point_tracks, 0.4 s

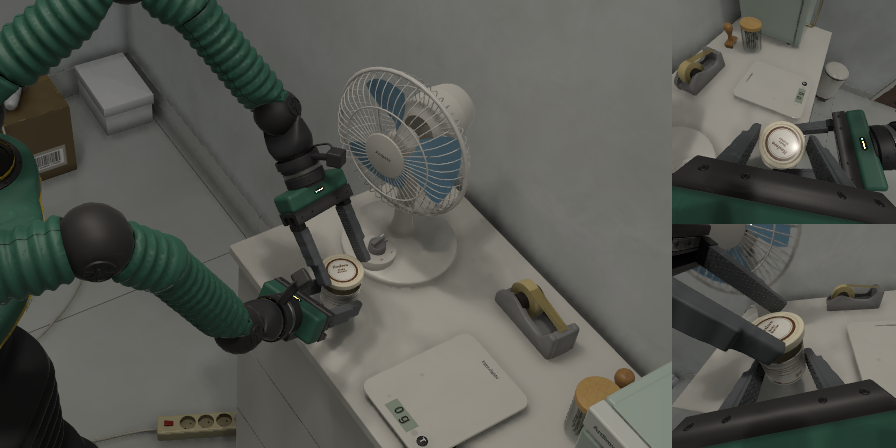R 1 117 1795, 53 -12 84, 76 49 -41, 61. L 10 66 1750, 38 90 22, -74 44 -51, 71. Camera 2271, 7 -70 -71
0: (293.3, 309.6, 1.694)
1: (316.2, 282.9, 1.811)
2: (355.1, 309.4, 1.778)
10: (312.1, 195.6, 1.724)
11: (319.7, 278.5, 1.727)
12: (362.9, 252.0, 1.773)

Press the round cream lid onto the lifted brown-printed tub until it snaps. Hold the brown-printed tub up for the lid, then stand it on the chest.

0: (293.2, 309.4, 1.693)
1: (318.4, 284.2, 1.809)
2: (352.6, 307.5, 1.779)
10: (311.4, 200.7, 1.730)
11: (321.8, 281.8, 1.735)
12: (360.1, 258.0, 1.777)
